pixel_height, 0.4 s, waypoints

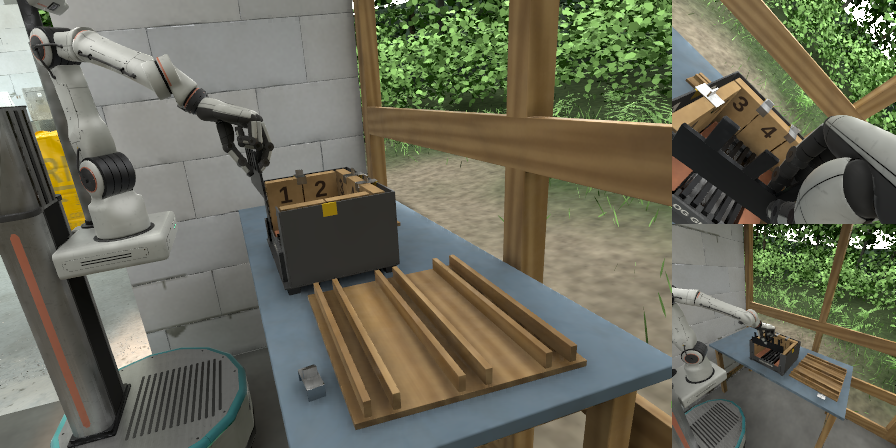R -231 182 1044, 17 98 -12, 95 -13 30, 0, tips 22 55 176, 35 76 178, 10 77 178, -14 60 80, -31 59 72. Base. Camera 475, -4 32 95, 99 11 0

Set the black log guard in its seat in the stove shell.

R250199209499500500500t503532486i496485494m498485492r500500500l501500500 B500500500
